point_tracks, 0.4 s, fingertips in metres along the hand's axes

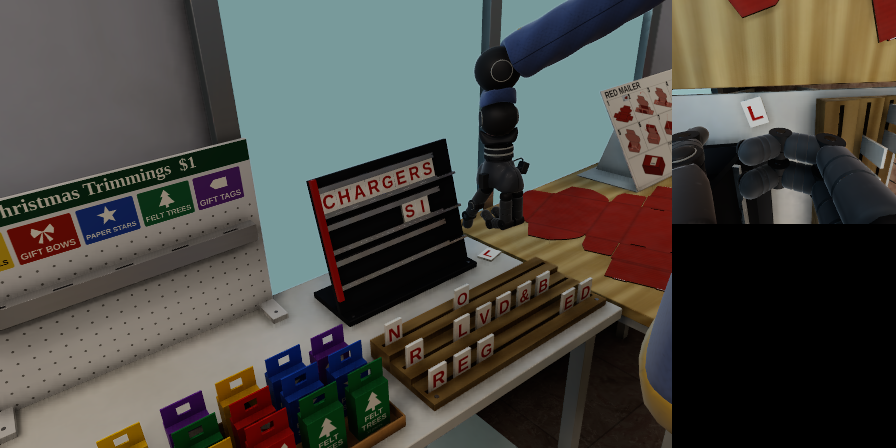R 363 27 1172, 11 93 35, 45 26 -85, 58, tips 0 -106 168, 15 -25 119, -15 -25 119. Camera 627, -9 -90 -43
0: (497.9, 183.4, 1.130)
1: (486.1, 230.3, 1.205)
2: (511.2, 240.2, 1.138)
3 thumb: (0.000, -0.106, 0.168)
4 index: (0.015, -0.025, 0.119)
5 middle: (-0.015, -0.025, 0.119)

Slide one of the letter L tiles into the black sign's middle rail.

0: (493.1, 179.8, 1.157)
1: (477.3, 224.9, 1.234)
2: (507.3, 233.4, 1.180)
